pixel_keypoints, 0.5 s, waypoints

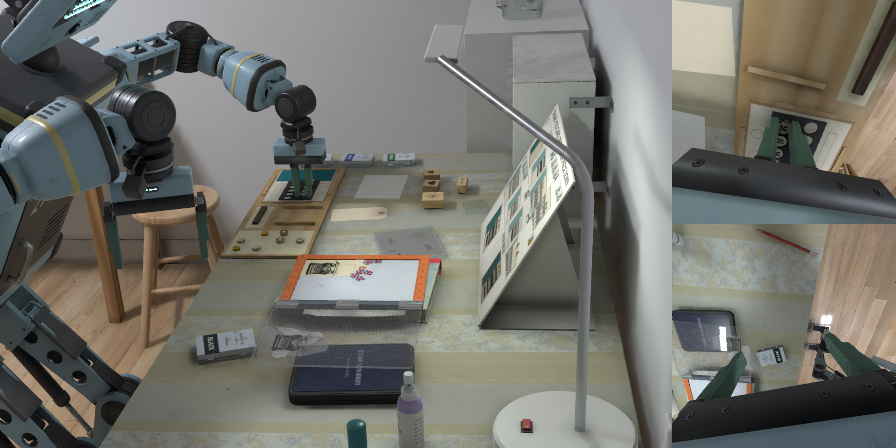R -249 43 1346, 5 92 38, -98 11 -14, 110. L -75 -75 2161, 7 91 40, -98 -1 18, 16. Base. Camera 808, -7 -92 -40

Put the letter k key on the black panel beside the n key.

R315425500373535500279551500 L462376500456449501477449499 B500500500
